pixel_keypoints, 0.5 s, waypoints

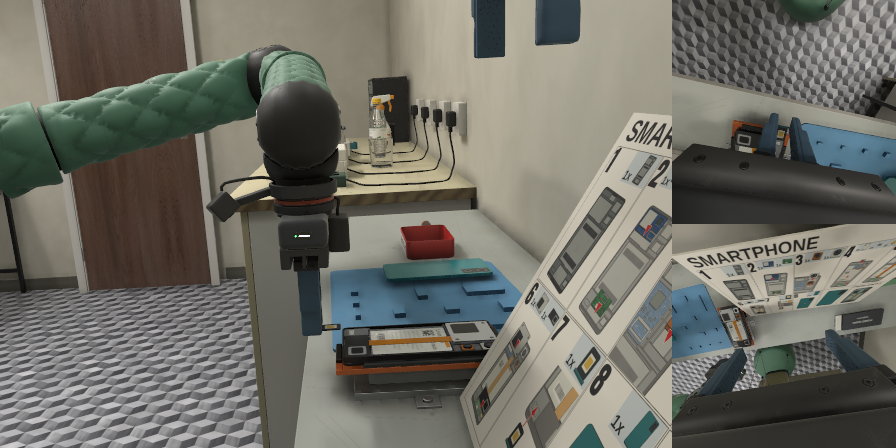R 112 -118 365, 6 97 22, 4 21 -98, 110. L -26 103 645, 6 97 22, 0 -22 98, 17. Camera 1147, -6 -97 -22

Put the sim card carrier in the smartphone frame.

R681062500 L467494500475646496474664503
